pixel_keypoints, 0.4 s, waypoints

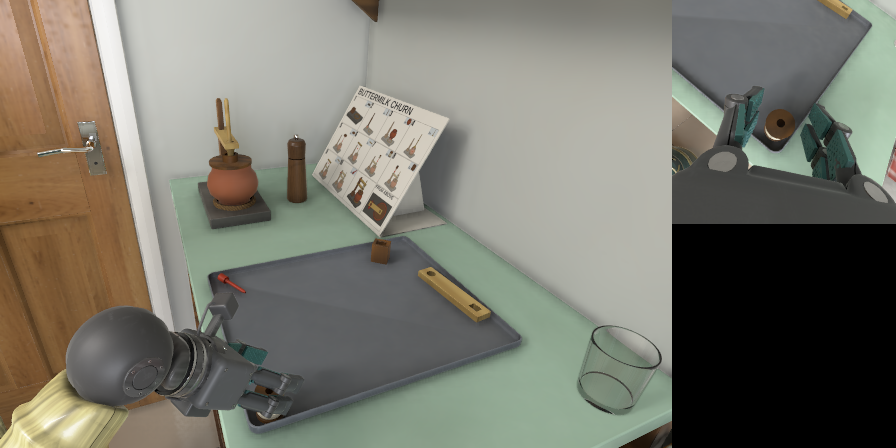R -91 208 576, 45 39 81, 75 32 -57, 61. Base. Camera 521, 3 -89 -46

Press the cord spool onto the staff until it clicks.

R379725530418716524458762526 B500500500
